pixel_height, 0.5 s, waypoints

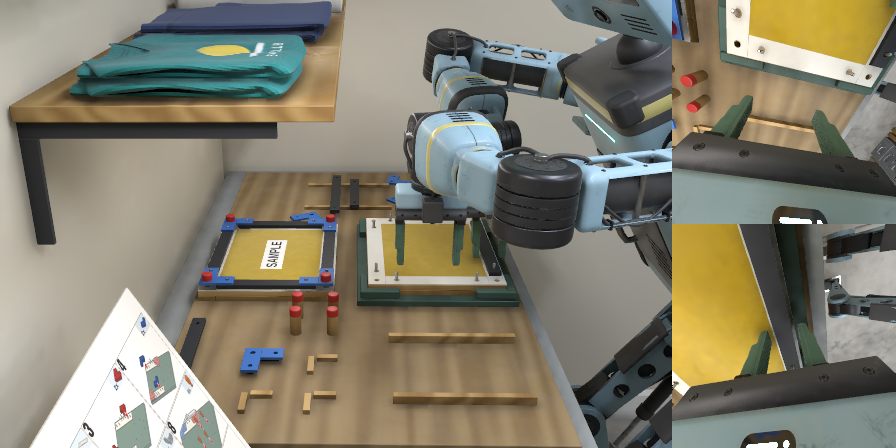R 279 592 1271, 1 100 -4, 100 -1 -2, 37. L 148 535 1125, 0 100 0, 100 0 -3, 80. Base. Camera 655, 0 39 92, 100 1 0

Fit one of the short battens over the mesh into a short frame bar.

R483232092500499501500 L427256121 B500500500
